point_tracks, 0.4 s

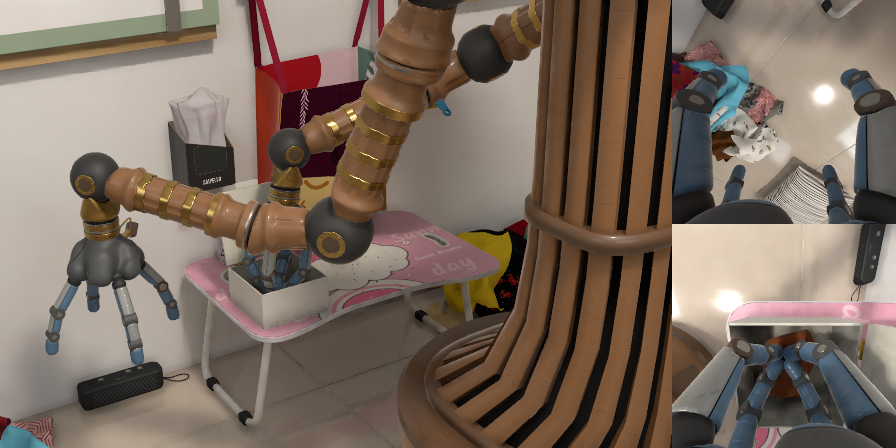R -123 127 1977, -12 94 30, 22 -27 94, 8, tips 0 -14 176, 12 0 175, 0 13 175, -13 0 175. L -389 183 1759, 2 92 39, 85 -22 47, 195, tips 0 110 179, 110 0 179, 0 -110 179, -110 0 179. Base. Camera 1197, -2 -92 -39
0: (279.2, 229.9, 1.941)
1: (270.7, 289.7, 1.964)
2: (274.7, 284.9, 1.990)
3: (0.000, -0.014, 0.176)
4: (0.012, 0.000, 0.175)
5: (0.000, 0.013, 0.175)
6: (-0.013, 0.000, 0.175)
10: (105.6, 265.3, 1.712)
11: (170.4, 311.1, 1.810)
12: (52.5, 344.3, 1.708)
13: (0.000, 0.110, 0.179)
14: (0.110, 0.000, 0.179)
15: (0.000, -0.110, 0.179)
16: (-0.110, 0.000, 0.179)
base: (0.000, 0.000, 0.000)

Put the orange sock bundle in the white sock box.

0: (280.3, 235.6, 1.948)
1: (273.4, 296.1, 1.969)
2: (278.7, 288.8, 2.005)
3: (0.000, -0.019, 0.179)
4: (0.020, 0.000, 0.179)
5: (0.000, 0.019, 0.179)
6: (-0.020, 0.000, 0.179)
10: (105.7, 265.2, 1.712)
11: (170.4, 311.0, 1.810)
12: (52.6, 344.2, 1.708)
